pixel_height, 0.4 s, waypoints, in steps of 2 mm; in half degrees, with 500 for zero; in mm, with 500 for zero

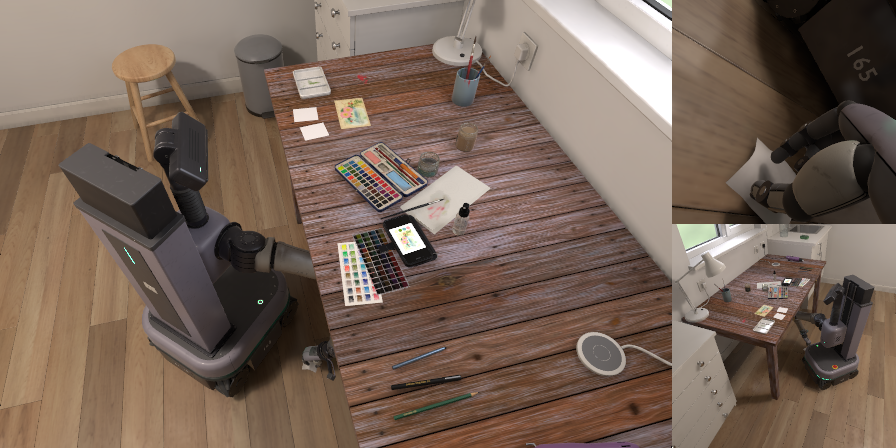R -116 1597 635, 1 100 0, -97 1 25, 11, tips 13 23 104, 13 56 106, 5 37 63, -9 34 55. Camera 1635, -2 78 63, 100 2 0

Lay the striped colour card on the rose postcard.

R310362022481572499499t500500500i500500499m500500500r500500500
